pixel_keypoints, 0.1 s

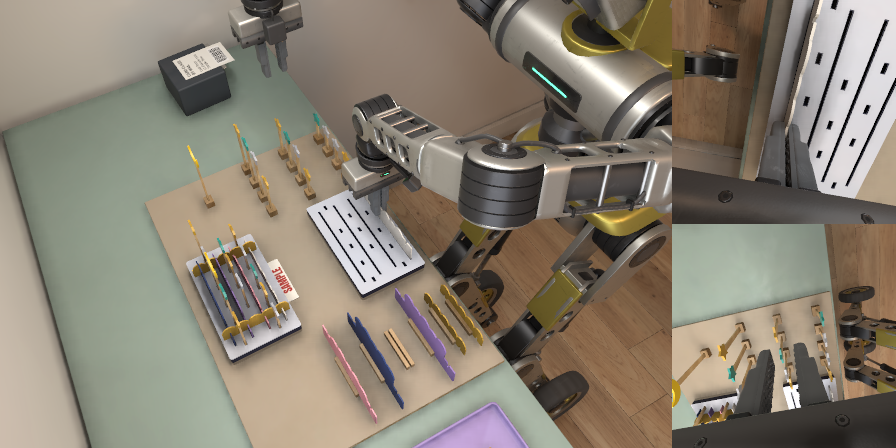R -109 -279 1094, 6 60 80, 88 -41 24, 20. L 75 -31 1096, 7 62 79, -88 40 -24, 2. Base. Camera 920, -6 -60 -80

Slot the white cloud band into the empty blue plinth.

R427175500 L541405500537476502545471501 B500500500
